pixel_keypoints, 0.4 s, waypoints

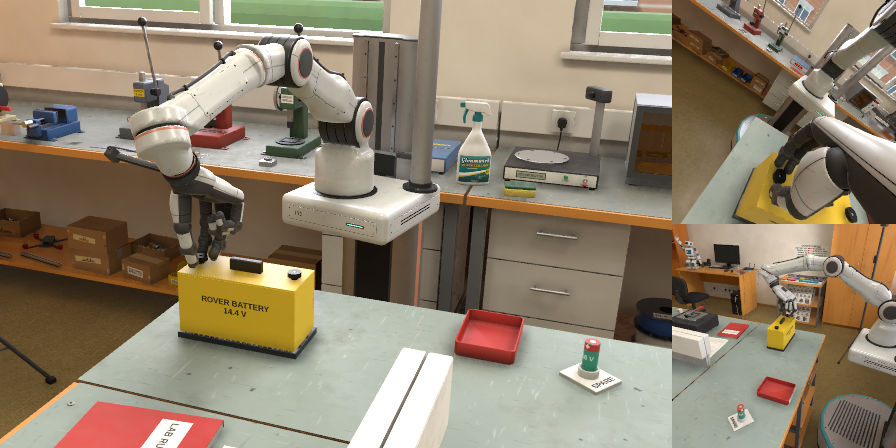R -255 54 1422, -4 94 33, 42 -29 86, 28, tips 21 42 176, 34 91 178, 9 91 178, -14 58 93, -30 54 83. Base. Camera 686, 2 -94 -33

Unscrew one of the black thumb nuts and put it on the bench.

R361451501350545506377538496t500500500i500501500m500500500r500499500l500501502 B500500500
